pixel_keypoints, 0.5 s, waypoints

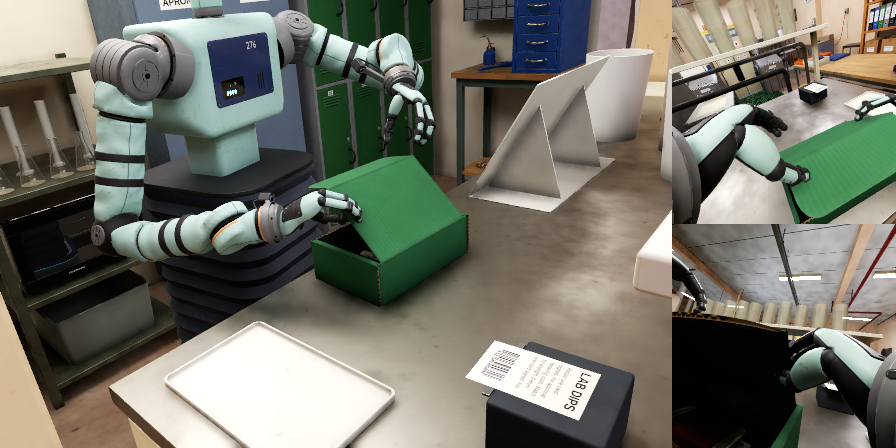R 28 -12 846, 92 23 31, 39 -51 -76, 0, tips 11 36 102, 19 48 105, 2 49 104. L 122 -156 956, -23 97 -6, -66 -11 74, 61, tips 13 -3 104, 18 -76 106, 3 -76 105. Base. Camera 456, -9 -91 -39

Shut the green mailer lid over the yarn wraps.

R446461500514493500519483500t502520490i497484492m501492496 L551292447515388466559399469t500507500i500494500m500493500 B500500500
